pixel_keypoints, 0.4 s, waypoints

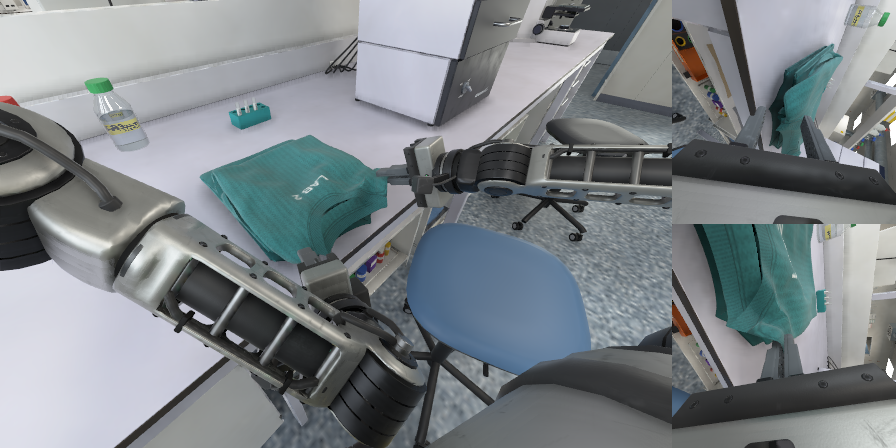R 96 -96 525, -66 -10 74, -35 -84 -42, 4. L -38 72 397, -33 -26 91, -19 -92 -33, 50. Base. Head -24 45. Camera 391, 0 -71 -70

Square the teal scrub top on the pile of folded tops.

R604422500549432498545420503 L485604625459521595470577589 B500500500
